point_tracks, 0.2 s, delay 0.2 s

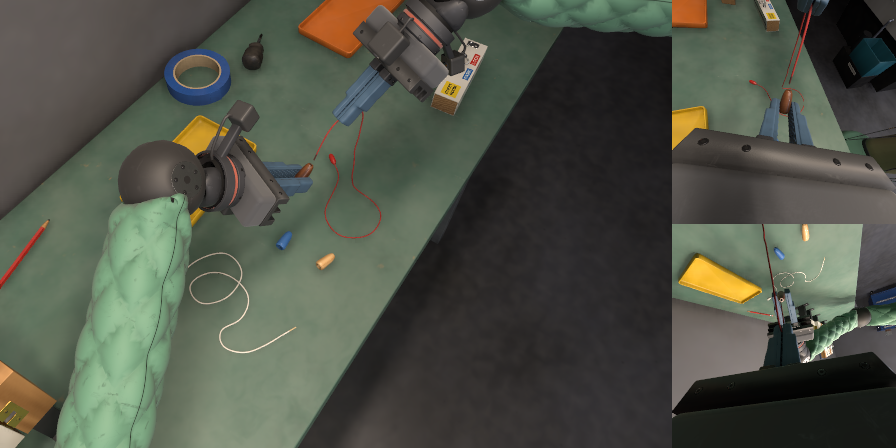R 13 -138 712, -67 68 30, 57 73 -38, 0. L -52 -60 763, 62 -8 78, 57 73 -38, 14. Camera 1623, 7 -51 -86
0: (413.9, 37.0, 0.677)
1: (340.5, 106.6, 0.716)
2: (349.9, 117.2, 0.708)
10: (226.7, 179.7, 0.670)
11: (303.2, 186.6, 0.756)
12: (289.2, 168.7, 0.769)

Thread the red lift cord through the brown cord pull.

0: (409.4, 44.7, 0.681)
1: (336.1, 112.8, 0.721)
2: (346.6, 124.8, 0.712)
10: (226.8, 179.6, 0.670)
11: (302.5, 185.8, 0.757)
12: (289.9, 169.5, 0.769)
